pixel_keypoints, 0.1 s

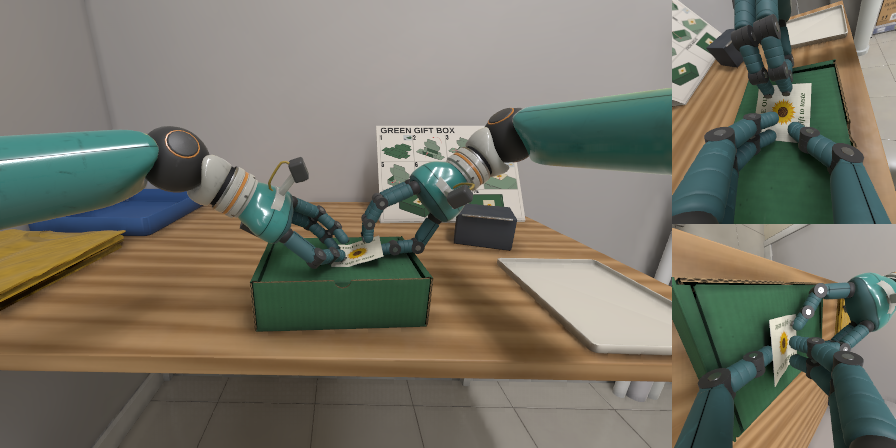R 60 23 445, -77 62 15, -63 -74 -23, 15, tips 0 -18 145, 12 14 146, -12 13 146. L 0 35 438, 77 46 45, 10 61 -79, 11, tips 0 13 145, 12 -14 146, -12 -16 147. Base. Head 0 18. Camera 261, 0 -95 -31

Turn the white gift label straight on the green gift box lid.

R614444504556534505540506503t500500499i500500500m500502501 L427483504499555498496529510t500507502i500500500m500501499 B500500500
